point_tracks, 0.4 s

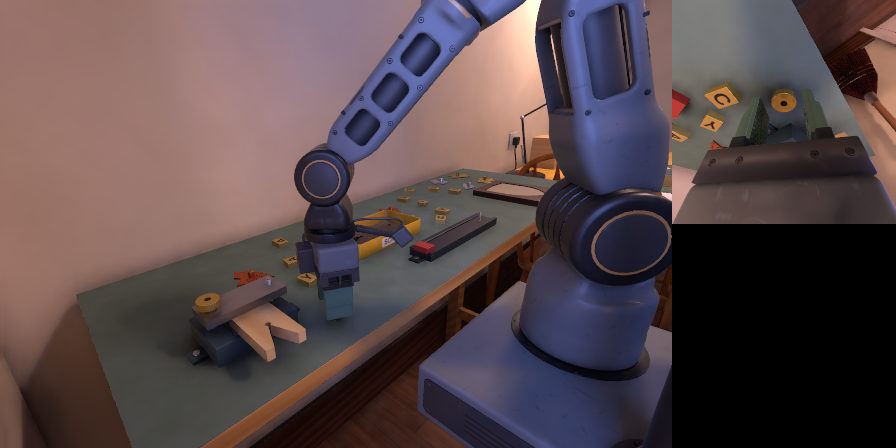R -2 111 513, 6 94 35, 23 33 -92, 44. Base. Camera 316, -5 -94 -35
0: (328.3, 221.7, 0.471)
1: (328.9, 287.4, 0.542)
2: (338.8, 310.1, 0.484)
base: (0.000, 0.000, 0.000)

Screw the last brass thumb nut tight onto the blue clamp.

0: (328.9, 232.9, 0.477)
1: (331.3, 301.1, 0.535)
2: (336.8, 314.3, 0.502)
